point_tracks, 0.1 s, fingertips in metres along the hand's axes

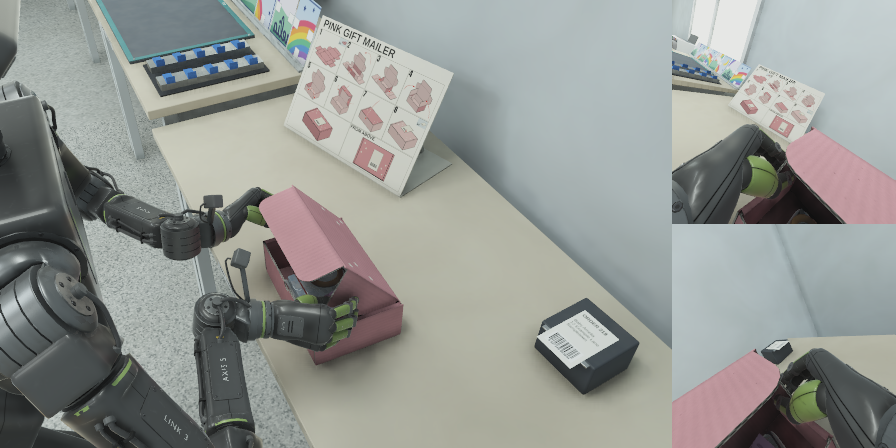R 17 132 1066, 63 -14 77, 77 26 -58, 1, tips 15 39 124, 22 58 126, 4 53 125, -12 51 121, -28 50 110. L -86 -13 1226, 91 27 32, -2 79 -61, 1, tips 14 -39 124, 22 -57 127, 4 -52 125, -13 -49 121, -28 -49 110. Base. Camera 1733, -1 -75 -66
0: (297.1, 320.4, 0.974)
1: (340.4, 299.8, 1.072)
2: (350.2, 304.0, 1.060)
3 thumb: (0.015, 0.039, 0.124)
4 index: (0.022, 0.058, 0.126)
5 middle: (0.004, 0.053, 0.125)
6 ring: (-0.012, 0.051, 0.121)
7 little: (-0.028, 0.050, 0.110)
10: (231.0, 198.5, 1.187)
11: (290.3, 220.6, 1.220)
12: (291.0, 212.1, 1.232)
13 thumb: (0.014, -0.039, 0.124)
14 index: (0.022, -0.057, 0.127)
15 middle: (0.004, -0.052, 0.125)
16 ring: (-0.013, -0.049, 0.121)
17 little: (-0.028, -0.049, 0.110)
base: (0.000, 0.000, 0.000)

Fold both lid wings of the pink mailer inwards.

0: (297.6, 320.5, 0.977)
1: (340.0, 300.4, 1.076)
2: (349.4, 304.2, 1.064)
3 thumb: (0.013, 0.047, 0.121)
4 index: (0.021, 0.048, 0.123)
5 middle: (0.004, 0.048, 0.123)
10: (231.7, 199.5, 1.187)
11: (290.8, 221.9, 1.219)
12: (291.6, 213.7, 1.231)
13 thumb: (0.014, -0.043, 0.123)
14 index: (0.021, -0.049, 0.125)
15 middle: (0.004, -0.051, 0.124)
16 ring: (-0.013, -0.048, 0.121)
